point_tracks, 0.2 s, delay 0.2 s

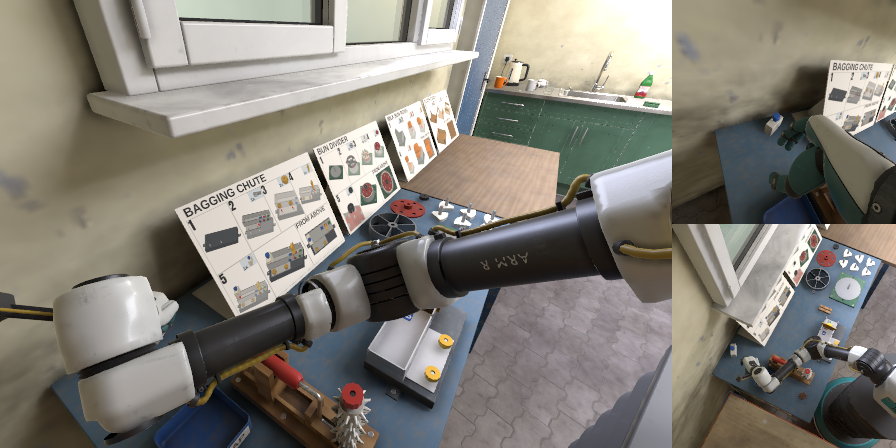R -310 184 450, -36 81 46, -17 -55 82, 42, tips 15 18 124, 24 75 125, 7 76 126, -10 40 66, -22 40 59. Base. Camera 586, 4 -83 -55
0: (130.1, 290.1, 0.394)
1: (117.3, 366.6, 0.424)
2: (133.7, 329.6, 0.475)
3: (0.015, 0.018, 0.124)
4: (0.024, 0.075, 0.125)
5: (0.007, 0.076, 0.126)
6: (-0.010, 0.040, 0.066)
7: (-0.022, 0.040, 0.059)
base: (0.000, 0.000, 0.000)

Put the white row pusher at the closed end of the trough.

0: (139.7, 309.1, 0.415)
1: (126.8, 380.7, 0.446)
2: (141.5, 343.9, 0.496)
4: (0.024, 0.076, 0.125)
5: (0.007, 0.076, 0.125)
